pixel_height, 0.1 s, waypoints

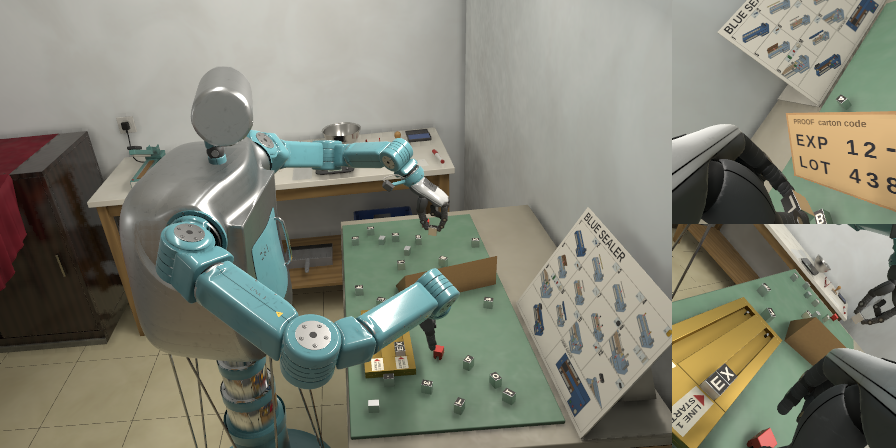R 125 833 962, 9 100 -1, -1 1 100, 22, tips 15 21 124, 15 73 125, 7 44 74. L 189 768 1334, -3 100 2, -94 -4 35, 7, tips 16 -31 124, 15 -62 125, 7 -44 64. Base. Camera 912, -5 48 87, 100 10 0

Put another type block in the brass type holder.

R448340079503561506499t500500500m500500500 L422237157500491503493t502481494i503519493m500500499 B500499500
